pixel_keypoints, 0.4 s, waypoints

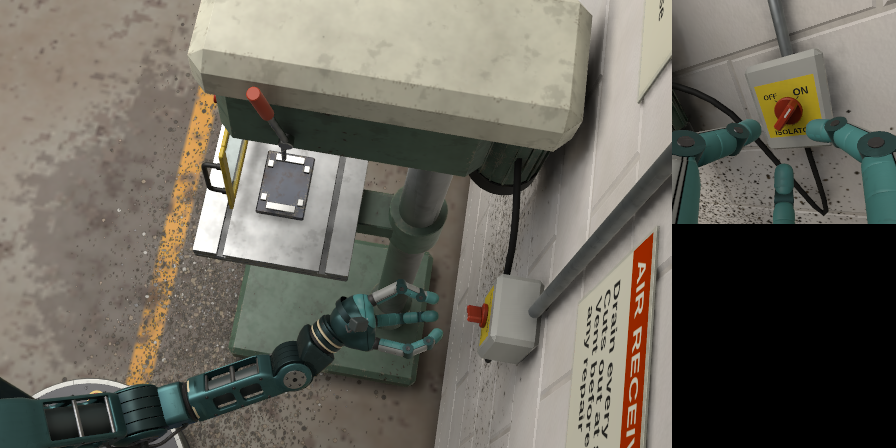R 153 150 1552, 100 -9 1, 8 90 43, 46, tips 0 -32 152, 27 16 152, -26 15 153. Camera 2753, 3 -34 -94

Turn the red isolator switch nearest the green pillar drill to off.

R544644500616614502618654498t500507500i493495500m508495500
